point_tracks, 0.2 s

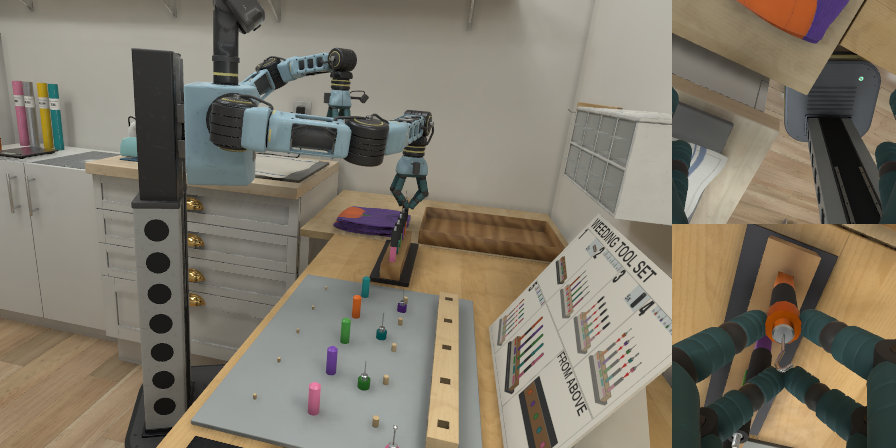R 201 -58 1324, -6 95 29, 99 3 12, 14, tips 19 -15 131, 19 15 131, -19 7 128, -19 -7 128. L 4 -285 1493, -7 95 29, 21 30 -93, 112, tips 19 66 131, 19 -66 131, -19 -66 131, -19 66 131. Base. Camera 466, 6 -95 -29
0: (411.8, 159.8, 1.289)
1: (401.1, 202.2, 1.322)
2: (412.9, 202.6, 1.326)
3: (0.019, -0.015, 0.131)
4: (0.019, 0.015, 0.131)
5: (-0.019, 0.007, 0.128)
6: (-0.019, -0.007, 0.128)
10: (339.0, 93.4, 1.458)
11: (340.9, 135.4, 1.432)
12: (332.2, 130.3, 1.554)
13: (0.019, 0.066, 0.131)
14: (0.019, -0.066, 0.131)
15: (-0.019, -0.066, 0.131)
16: (-0.019, 0.066, 0.131)
base: (0.000, 0.000, 0.000)

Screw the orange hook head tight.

0: (407.4, 159.5, 1.292)
1: (399.4, 201.4, 1.331)
2: (406.0, 202.7, 1.321)
3: (0.019, -0.010, 0.129)
4: (0.019, 0.007, 0.128)
5: (-0.019, 0.008, 0.128)
6: (-0.019, -0.008, 0.128)
10: (339.0, 93.4, 1.458)
11: (340.9, 135.4, 1.432)
12: (332.1, 130.3, 1.554)
